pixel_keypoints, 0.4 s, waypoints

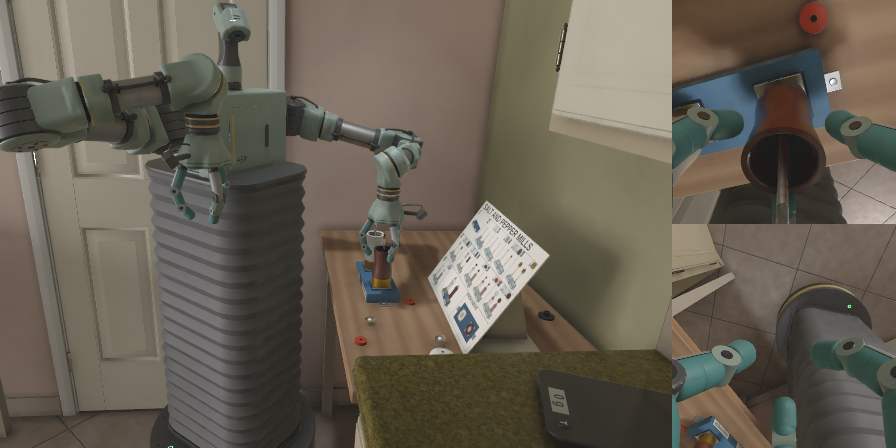R -245 -23 897, -4 94 33, -61 -28 74, 43, tips 0 -30 147, 26 14 146, -26 15 146. L 128 75 1267, -4 94 33, 34 32 -88, 62, tips 0 39 146, 34 -19 146, -34 -19 146. Base. Camera 605, 4 -94 -33

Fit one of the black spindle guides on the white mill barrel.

R368387500379488497364474502t500500500i501500500m499500500 L554402465558479462543464470t500500500i500500500m500500500 B500500500
